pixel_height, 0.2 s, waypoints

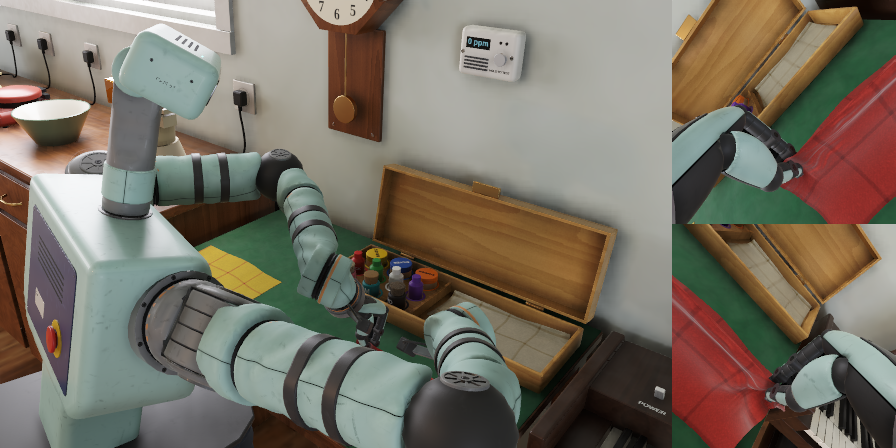R 209 655 722, 0 100 -1, 66 1 75, 0, tips 12 31 105, 18 41 105, 3 40 105. L 60 655 856, 0 100 0, -66 1 -75, 0, tips 13 -31 104, 18 -39 105, 4 -37 105. Base. Camera 733, 0 45 89, 100 0 0

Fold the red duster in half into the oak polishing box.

R476390096501500500501t505535481i497478488m501489493 L370336095500500500500t504470485i496521488m501510494
